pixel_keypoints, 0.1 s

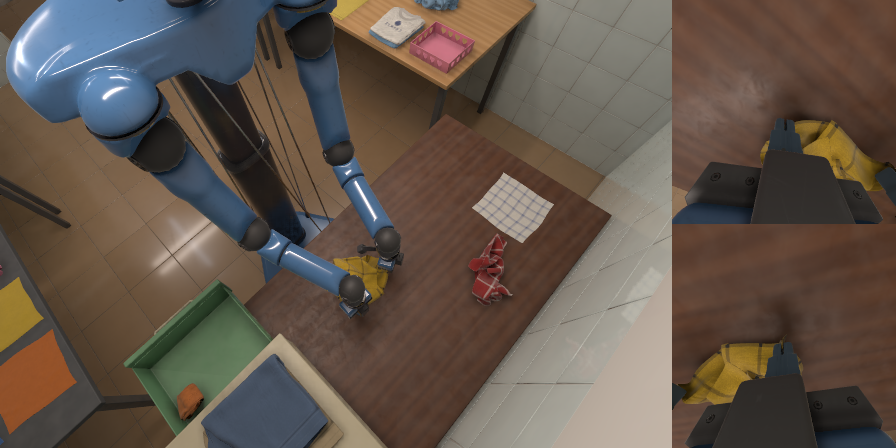R 75 287 1154, 14 48 87, -75 62 -22, 2. L 190 147 1210, 17 44 88, -35 86 -37, 2. Base. Camera 1232, -8 -42 -90

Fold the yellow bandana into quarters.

R517611482525623483518633481 L553541483554568481558554484 B500500500
